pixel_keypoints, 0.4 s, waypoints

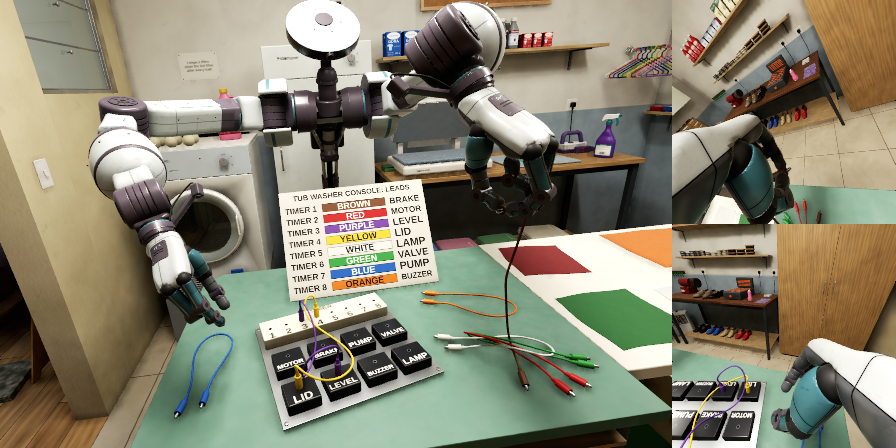R -215 157 668, 56 75 35, 11 35 -93, 17, tips 22 32 153, 23 84 154, 8 55 93. L 240 -16 510, 16 90 40, -59 -24 77, 0, tips 24 -43 133, 27 -70 135, 9 -56 79. Base. Camera 536, -7 -93 -35

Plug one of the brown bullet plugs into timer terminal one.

R347535502394597507391615500t500500500i500500500m500500500 L678214435671362446686365432t501493497i501507497m500500500 B500500500
